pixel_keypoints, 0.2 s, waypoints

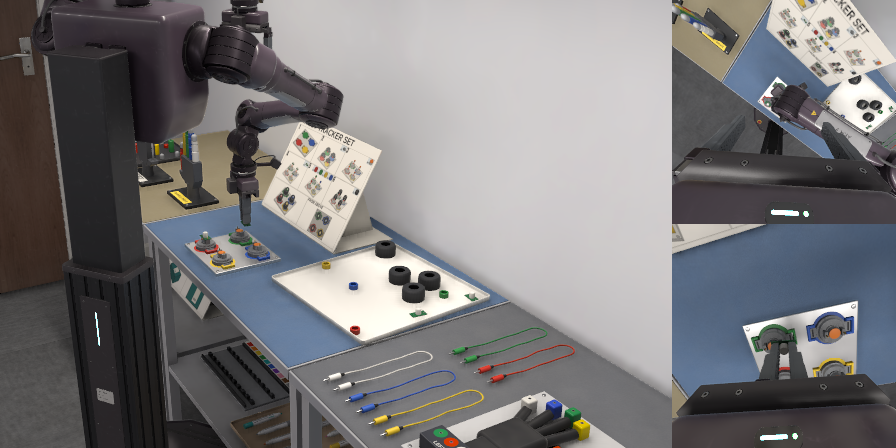R -243 -18 2358, 0 92 38, 39 35 -85, 12. L -228 -419 2232, 0 92 38, 91 16 -38, 110. Base. Camera 971, 0 -92 -38

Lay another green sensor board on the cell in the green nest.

R402427505402487503405491508 L409182500 B500500500
